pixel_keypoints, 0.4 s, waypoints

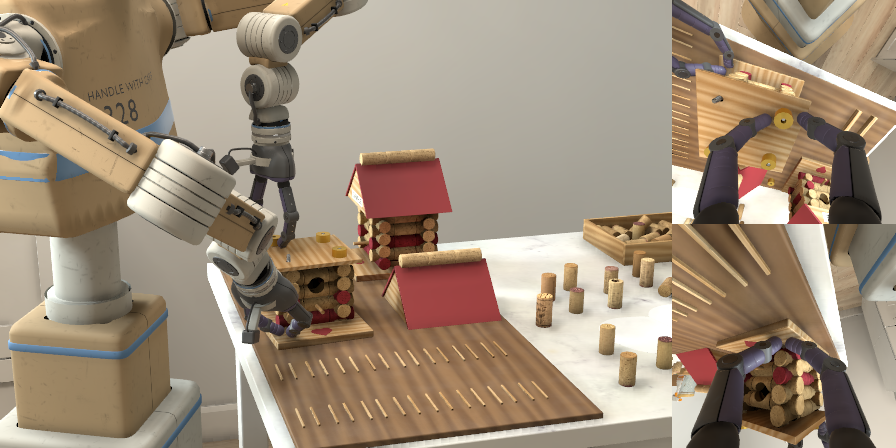R -76 155 1650, 21 54 82, -95 -7 29, 3, tips 0 -10 146, 0 9 146. L -96 18 1736, 1 96 29, -60 -22 76, 29, tips 0 23 146, 0 -23 146. Base. Camera 658, -1 -96 -29

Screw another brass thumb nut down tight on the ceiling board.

R426601500456662500438659500t500498502i500501501 L436402500432510497445519502t500493500i500506500 B500500500
